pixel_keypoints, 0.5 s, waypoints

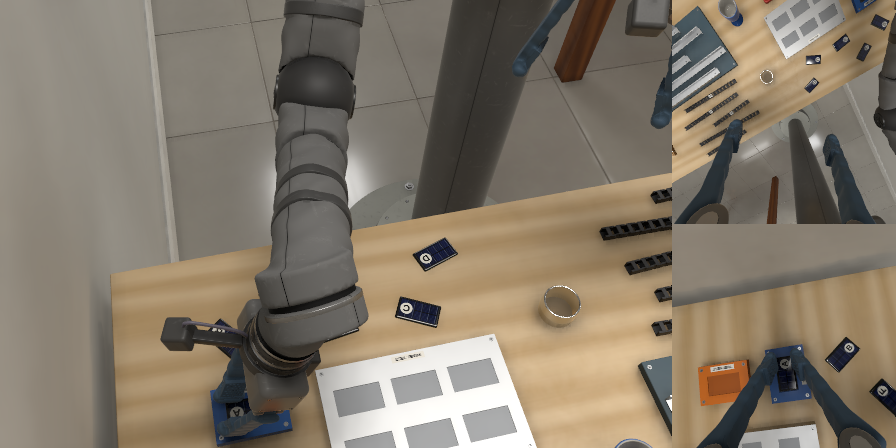R -113 203 747, -37 57 73, -21 -82 53, 21. L 250 -136 665, -1 54 84, -88 -40 25, 124. Camera 766, 1 -54 -84

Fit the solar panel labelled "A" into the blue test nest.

R429706502400816494392735509 L800142500
